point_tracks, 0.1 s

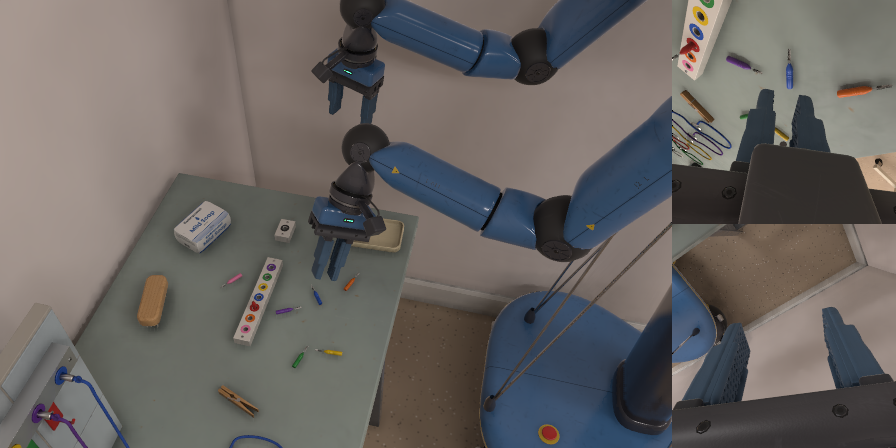R 28 -210 1272, -7 67 74, -82 -46 34, 60. L -17 78 1127, -28 88 38, 92 13 38, 18. Camera 955, -2 -66 -75
0: (355.5, 58.4, 1.184)
1: (367.3, 120.9, 1.258)
2: (332.4, 104.0, 1.285)
10: (345.5, 205.7, 1.081)
11: (335.0, 270.3, 1.134)
12: (314.3, 267.9, 1.120)

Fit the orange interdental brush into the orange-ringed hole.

0: (355.6, 58.5, 1.183)
1: (367.4, 120.9, 1.258)
2: (332.4, 104.0, 1.285)
10: (354.2, 200.7, 1.095)
11: (343.5, 267.8, 1.138)
12: (322.4, 263.5, 1.127)
